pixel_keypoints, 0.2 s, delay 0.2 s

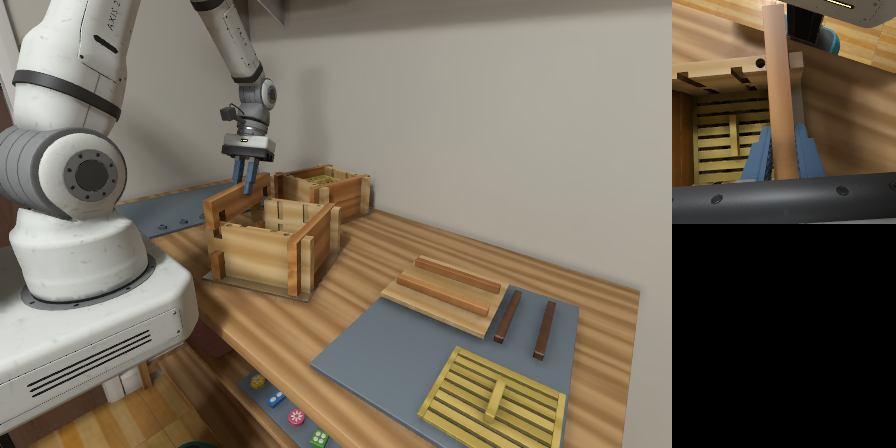R -216 -80 777, -16 99 -3, -95 -14 27, 19. Base. Camera 413, 2 -92 -39

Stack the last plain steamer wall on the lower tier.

R415392518412468521404466514
